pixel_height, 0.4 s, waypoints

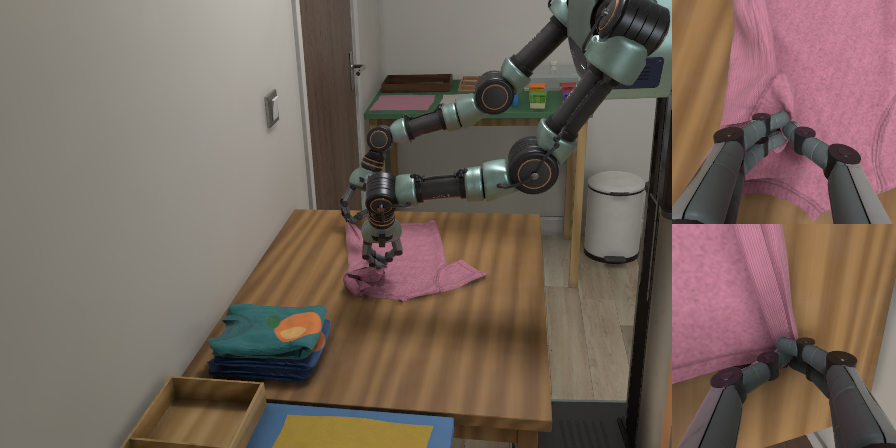R -8 827 1951, -38 91 -15, -93 -37 5, 0, tips 0 -1 142, 12 1 143, -12 12 147. L 53 805 1643, -2 89 45, 100 3 -2, 0, tips 0 7 146, 12 -4 147, -12 -5 146. Base. Camera 861, -3 39 92, 100 7 0

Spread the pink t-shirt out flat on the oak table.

R353220028t500515491i500493496m500481492 L384268032500500496501t500475486i500518490m500518491 B500500500
